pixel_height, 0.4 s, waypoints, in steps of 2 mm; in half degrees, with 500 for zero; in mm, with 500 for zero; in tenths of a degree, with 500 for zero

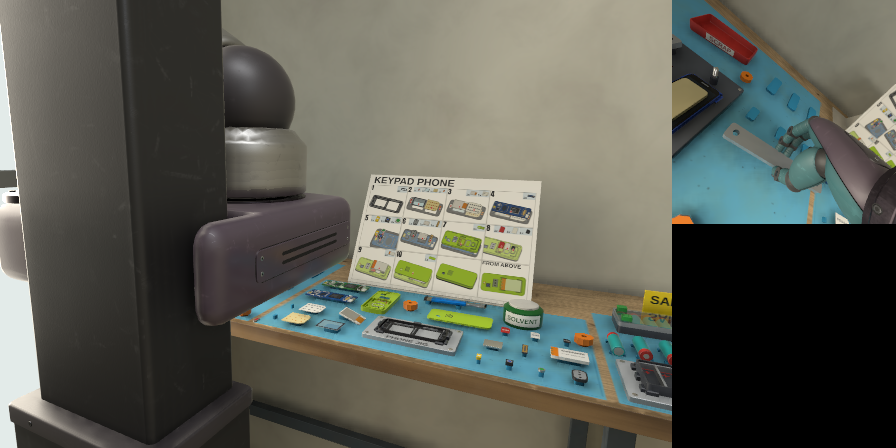R -213 276 956, 0 100 0, 42 0 91, 19, tips 15 29 125, 24 63 125, 6 63 126, -10 41 57, -21 41 52. Base. Camera 1130, 0 17 99, 100 -2 0

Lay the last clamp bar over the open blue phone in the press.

R225251446500466500485t502521493i498491497m500490496r499501499l500500500 B500501500
